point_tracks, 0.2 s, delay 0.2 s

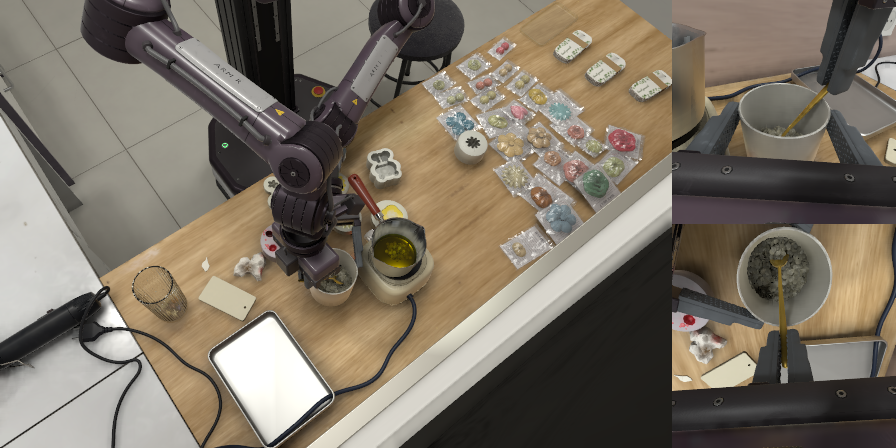R -47 89 868, -1 55 83, 63 65 -42, 6. L -7 71 915, 10 96 -25, -99 8 -8, 84. Camera 937, 4 -42 -90
0: (303.7, 238.8, 0.768)
1: (301.9, 271.3, 0.873)
2: (311.3, 282.2, 0.862)
10: (324.3, 198.1, 0.945)
11: (301.4, 265.9, 0.911)
12: (360.2, 260.6, 0.920)

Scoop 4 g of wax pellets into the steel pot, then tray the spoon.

0: (284.5, 252.9, 0.756)
1: (297.3, 274.1, 0.868)
2: (303.4, 283.8, 0.860)
10: (324.6, 197.9, 0.945)
11: (302.4, 265.6, 0.911)
12: (359.6, 260.4, 0.919)
